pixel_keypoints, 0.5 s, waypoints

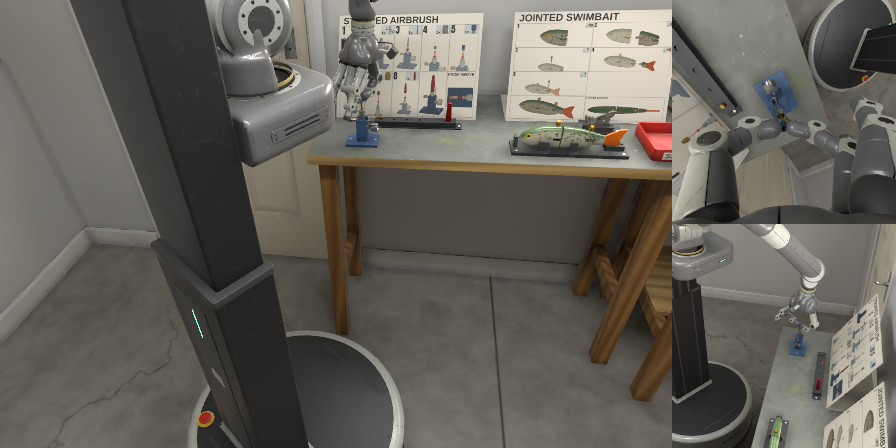R 67 -332 1271, 0 84 55, -65 42 -64, 5, tips 0 -16 157, 30 95 177, 0 13 160, -30 95 176. Base. Camera 1471, -7 -79 -62

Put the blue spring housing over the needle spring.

R525253504526319503522322507t500504498i500500500m500494497r500500500 B501500500
